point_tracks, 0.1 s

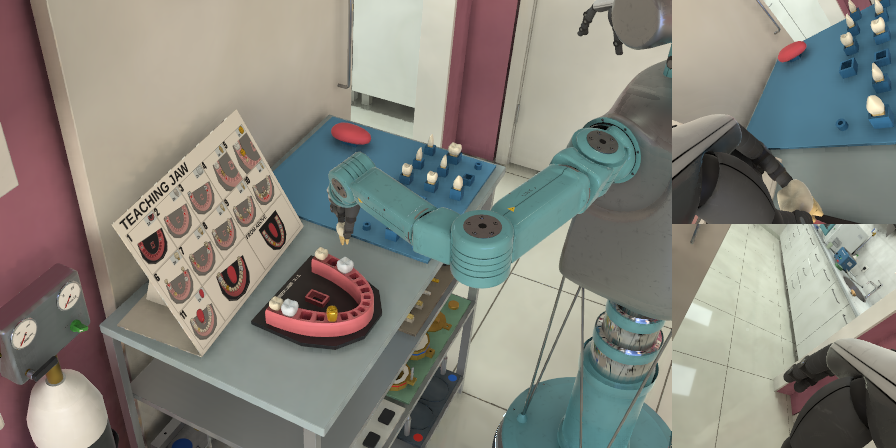R 628 -436 1927, -1 78 63, -52 -54 67, 96, tips 15 -12 123, 21 106 124, 4 106 125. L 16 4 1599, -1 77 63, 27 61 -75, 14, tips 15 -27 125, 15 -68 126, 7 -45 66. Base. Camera 1133, 1 -78 -63
0: (610.8, -9.2, 1.852)
1: (617.9, 49.0, 1.888)
2: (582.1, 30.0, 1.965)
3: (0.015, -0.012, 0.123)
4: (0.021, 0.106, 0.124)
5: (0.004, 0.106, 0.125)
10: (344.3, 175.7, 1.523)
11: (345.7, 230.4, 1.586)
12: (341.0, 219.9, 1.611)
13: (0.015, -0.027, 0.125)
14: (0.015, -0.068, 0.126)
15: (0.007, -0.045, 0.066)
base: (0.000, 0.000, 0.000)

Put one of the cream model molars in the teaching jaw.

0: (610.7, -9.4, 1.851)
1: (617.9, 48.7, 1.888)
2: (582.1, 29.8, 1.965)
10: (332.9, 190.9, 1.484)
11: (333.1, 244.3, 1.552)
12: (332.0, 237.7, 1.567)
13: (0.015, -0.033, 0.123)
14: (0.016, -0.061, 0.124)
